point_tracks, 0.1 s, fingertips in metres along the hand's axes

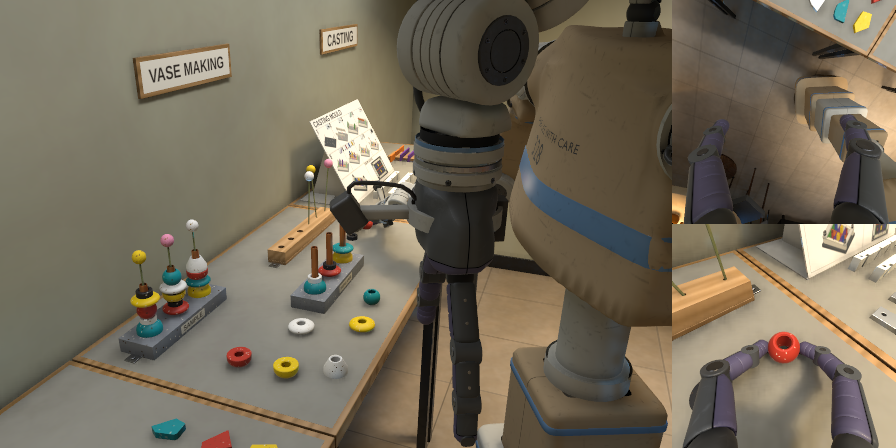R 90 -2 1660, -35 25 90, 90 -17 40, 33, tips 0 -25 146, 0 25 147. L 84 106 453, 1 93 38, -3 -38 93, 126, tips 0 75 146, 0 -74 147. Base. Camera 640, -1 -93 -38
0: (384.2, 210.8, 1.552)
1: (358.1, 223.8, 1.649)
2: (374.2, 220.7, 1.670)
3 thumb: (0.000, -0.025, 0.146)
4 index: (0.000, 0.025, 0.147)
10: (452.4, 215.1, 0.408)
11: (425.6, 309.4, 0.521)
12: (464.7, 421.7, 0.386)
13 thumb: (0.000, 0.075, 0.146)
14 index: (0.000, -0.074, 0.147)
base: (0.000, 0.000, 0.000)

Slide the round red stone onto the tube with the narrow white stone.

0: (384.2, 210.5, 1.551)
1: (360.4, 223.0, 1.651)
2: (372.0, 220.8, 1.666)
3 thumb: (0.000, -0.017, 0.144)
4 index: (0.000, 0.013, 0.144)
10: (452.1, 215.1, 0.408)
11: (425.5, 309.3, 0.521)
12: (464.5, 421.7, 0.386)
